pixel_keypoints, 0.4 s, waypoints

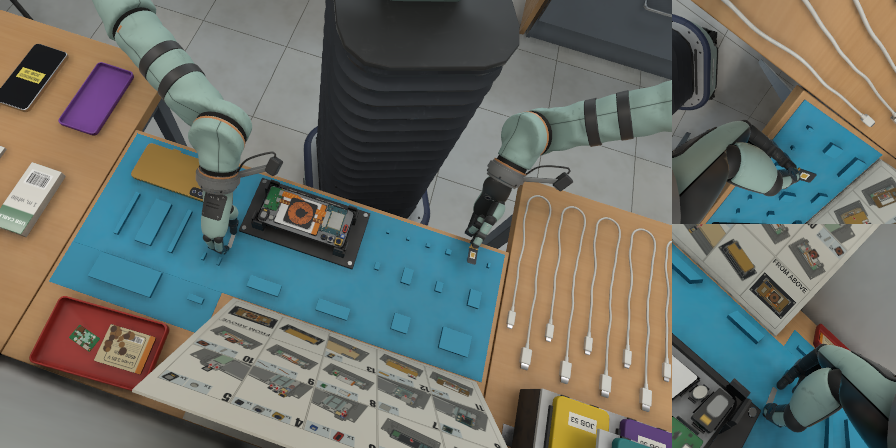R -185 26 741, 0 40 92, -32 87 -38, 11, tips 13 23 104, 13 57 105, 6 37 62. L 240 34 742, -45 84 -30, 12 -28 -95, 0, tips 14 -35 104, 15 -44 105, 5 -38 52. Base. Camera 724, 8 -36 -93

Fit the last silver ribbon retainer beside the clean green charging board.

R372475491397505494389533492t500499501i500500500m500500499 L660443500t502492497i501510496m500500500 B500500500
